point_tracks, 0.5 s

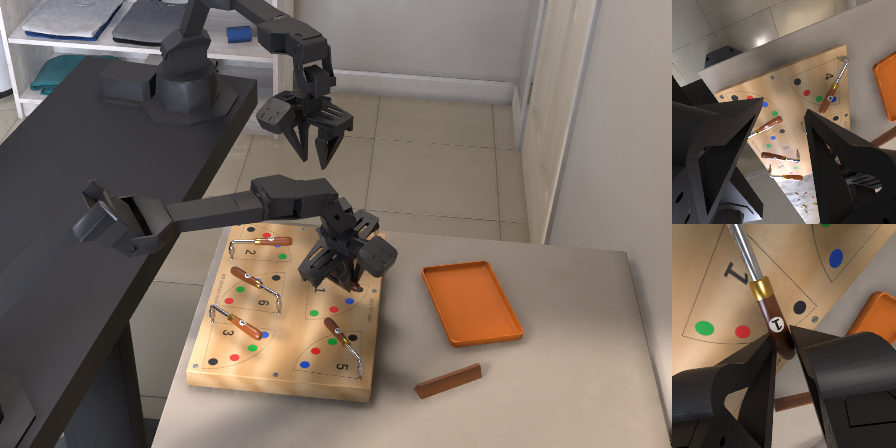R 25 99 1509, 22 69 69, 66 -62 41, 13. L -39 -110 1583, 0 82 57, 77 36 -53, 40. Camera 1034, 3 -79 -61
0: (334.0, 233.5, 1.426)
1: (343.3, 290.4, 1.502)
2: (356.8, 277.1, 1.516)
10: (311.0, 95.5, 1.515)
11: (325.6, 164.6, 1.567)
12: (299.0, 153.1, 1.599)

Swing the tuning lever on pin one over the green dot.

0: (318.4, 239.5, 1.410)
1: (313.7, 297.8, 1.484)
2: (330.8, 294.5, 1.489)
10: (311.0, 95.7, 1.515)
11: (325.7, 164.7, 1.567)
12: (299.1, 153.3, 1.599)
